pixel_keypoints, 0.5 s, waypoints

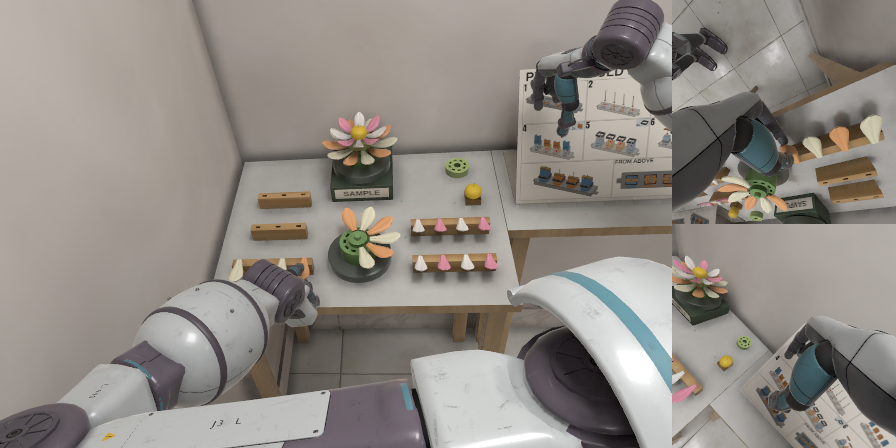R 429 -219 1081, 11 68 72, -25 -68 69, 46, tips 22 12 153, 22 103 155, 8 54 93. L -71 113 1120, 9 -45 89, -28 -87 -41, 6, tips 22 -39 153, 24 -76 155, 9 -55 93. Base. Camera 928, -11 -68 -72

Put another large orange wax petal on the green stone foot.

R724255500720348502705323498t500500500i500500500m500500500 L456631500464574502467585499t500492500i501507500m500500500 B500500500
